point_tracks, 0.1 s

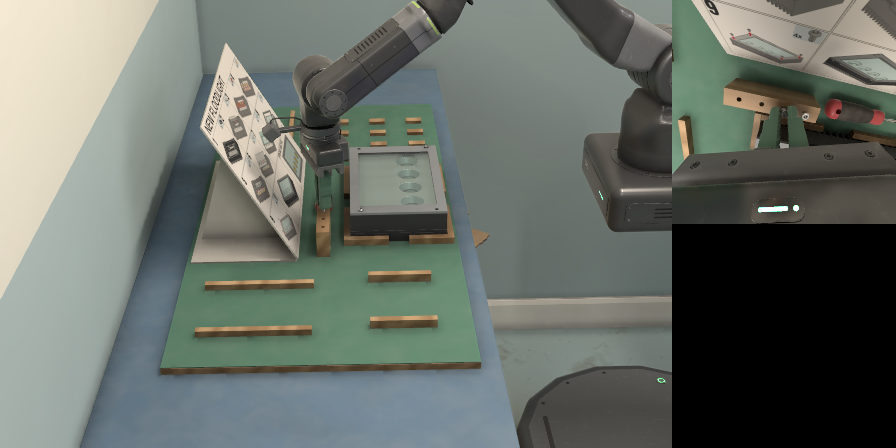R -22 -42 1819, 3 87 49, -31 -45 84, 9. Base. Camera 932, -3 -87 -49
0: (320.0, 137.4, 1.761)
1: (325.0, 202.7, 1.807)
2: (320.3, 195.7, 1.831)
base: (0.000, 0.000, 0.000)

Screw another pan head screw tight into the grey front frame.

0: (324.5, 131.0, 1.754)
1: (329.4, 195.5, 1.804)
2: (324.8, 190.9, 1.820)
